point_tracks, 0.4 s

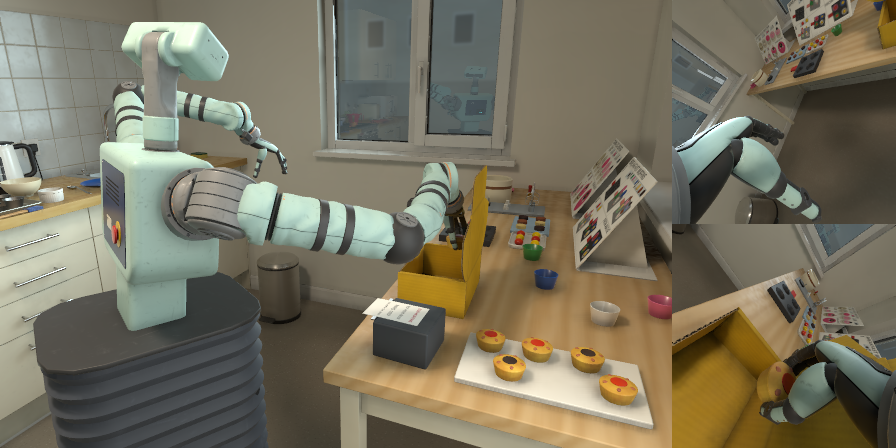R 306 45 1163, 19 96 19, 50 -26 83, 38, tips 13 13 104, 18 63 106, 4 64 105. L -203 -158 1435, 2 96 29, -83 18 -53, 81, tips 13 10 103, 18 -89 104, 3 -90 105. Base. Camera 515, -2 -96 -29
0: (450.0, 194.5, 1.140)
1: (453.8, 244.6, 1.139)
2: (460.3, 237.8, 1.187)
3: (0.013, 0.013, 0.104)
4: (0.018, 0.063, 0.106)
5: (0.004, 0.064, 0.105)
10: (267.1, 132.5, 1.400)
11: (254.5, 173.8, 1.408)
12: (283.9, 170.0, 1.462)
13: (0.013, 0.010, 0.103)
14: (0.018, -0.089, 0.104)
15: (0.003, -0.090, 0.105)
base: (0.000, 0.000, 0.000)

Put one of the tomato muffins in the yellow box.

0: (449.8, 206.9, 1.148)
1: (454.3, 255.7, 1.153)
2: (459.2, 250.3, 1.189)
3: (0.013, 0.016, 0.104)
4: (0.018, 0.061, 0.105)
5: (0.004, 0.063, 0.104)
10: (267.1, 132.5, 1.400)
11: (254.5, 173.8, 1.408)
12: (283.9, 169.9, 1.462)
